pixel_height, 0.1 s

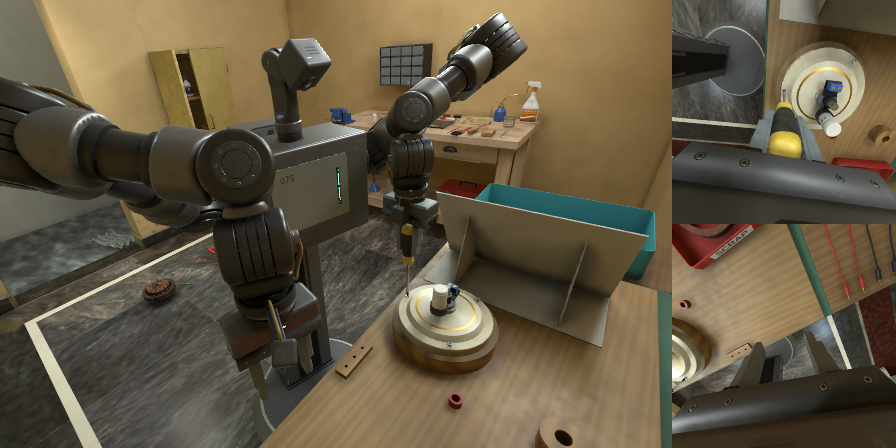R -98 387 289, 1 100 -1, -82 0 -57, 56. L 135 409 621, 1 100 0, 69 -1 -72, 29. Base. Camera 634, -3 48 88, 100 7 0

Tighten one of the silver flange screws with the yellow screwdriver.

R284374247 L408247221500501500471 B500500500
